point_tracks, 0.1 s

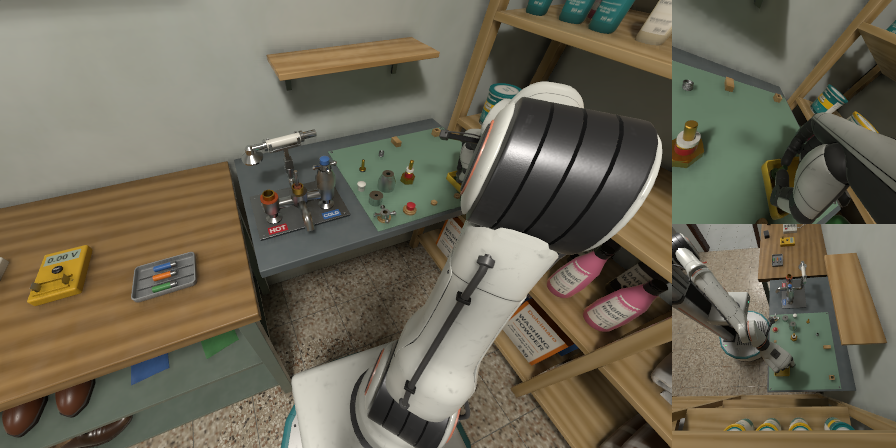R 378 -152 831, 3 59 80, 32 -77 55, 0, tips 25 50 154, 26 80 156, 9 64 89, -14 61 79, -31 59 72. Base. Head -17 49. Camera 1416, 0 -66 -75
0: (474.0, 140.1, 0.735)
1: (459.0, 175.4, 0.826)
2: (459.4, 171.0, 0.837)
3: (0.025, 0.050, 0.154)
4: (0.026, 0.080, 0.156)
5: (0.009, 0.064, 0.089)
6: (-0.014, 0.061, 0.079)
7: (-0.031, 0.059, 0.072)
base: (0.000, 0.000, 0.000)
head: (-0.300, 0.849)

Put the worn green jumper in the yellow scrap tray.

0: (474.0, 140.1, 0.735)
1: (458.9, 176.2, 0.824)
2: (459.5, 170.2, 0.839)
3: (0.025, 0.044, 0.154)
4: (0.025, 0.087, 0.156)
5: (0.009, 0.063, 0.091)
6: (-0.014, 0.060, 0.081)
7: (-0.031, 0.058, 0.074)
